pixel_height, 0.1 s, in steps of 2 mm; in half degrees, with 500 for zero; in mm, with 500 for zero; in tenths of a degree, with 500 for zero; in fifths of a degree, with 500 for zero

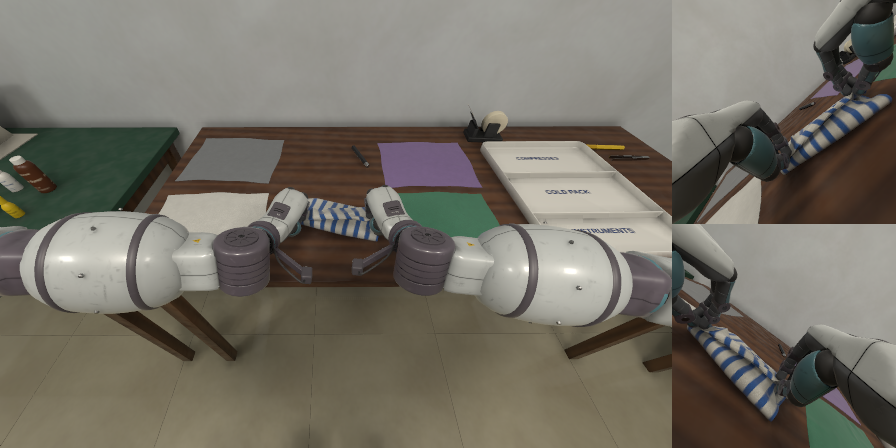R 94 469 432, -2 86 51, -12 -51 85, 0, tips 22 51 152, 30 69 154, 6 68 153. L -95 472 429, 0 85 52, -25 50 -83, 0, tips 21 -57 149, 29 -69 153, 6 -68 153. Base. Head 0 49. Camera 1323, 0 75 66, 100 0 0

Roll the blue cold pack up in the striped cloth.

R373216428493501500508t500493502i500503500m500505502 L297219426t502489495i500511496m500504498 B500500500 E500500
